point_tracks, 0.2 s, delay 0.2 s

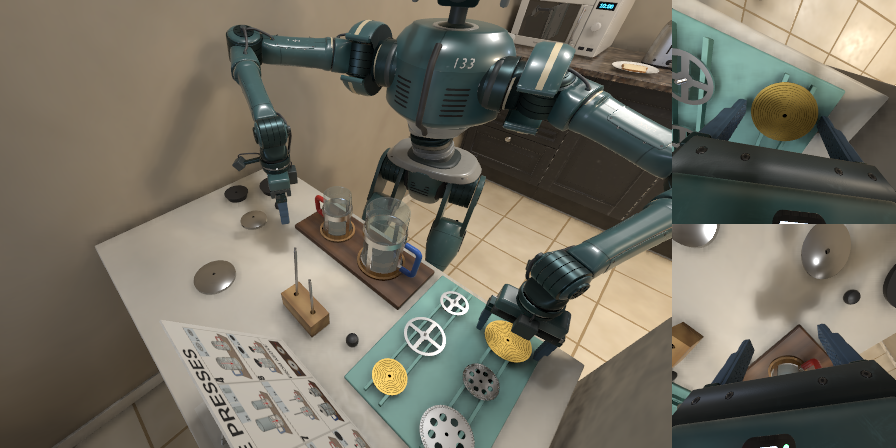R -139 -44 797, 1 73 68, -23 -66 71, 90. L 353 232 621, 0 73 68, 81 40 -43, 100. Base. Camera 1424, 0 -73 -68
0: (275.5, 166.8, 0.715)
1: (284.3, 219.8, 0.758)
2: (279.8, 193.6, 0.836)
10: (534.2, 304.6, 0.539)
11: (540.4, 354.0, 0.595)
12: (478.3, 321.1, 0.647)
base: (0.000, 0.000, 0.000)

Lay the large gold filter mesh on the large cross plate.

0: (275.5, 166.8, 0.715)
1: (284.4, 219.8, 0.758)
2: (279.8, 193.6, 0.836)
10: (534.2, 304.7, 0.539)
11: (536.7, 352.1, 0.598)
12: (481.4, 322.8, 0.644)
